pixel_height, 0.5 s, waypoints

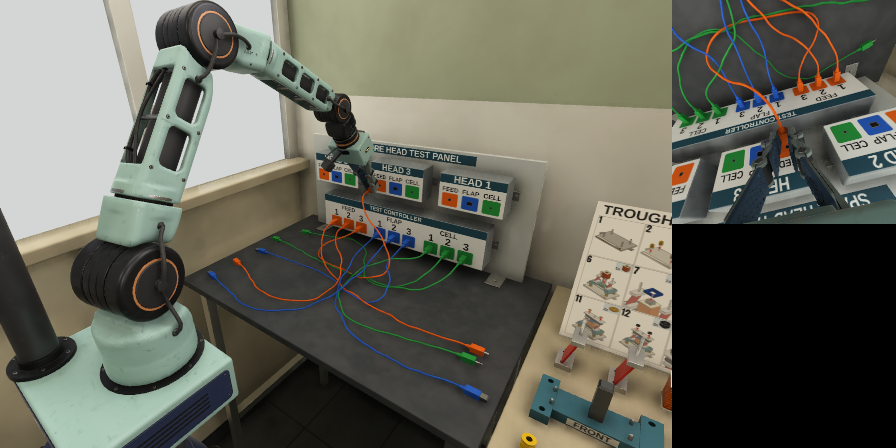R 86 339 1006, 35 82 45, -79 -1 62, 13. Base. Camera 570, -1 41 91, 100 3 0

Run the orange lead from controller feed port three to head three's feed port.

R371183233500500499487 B500500500
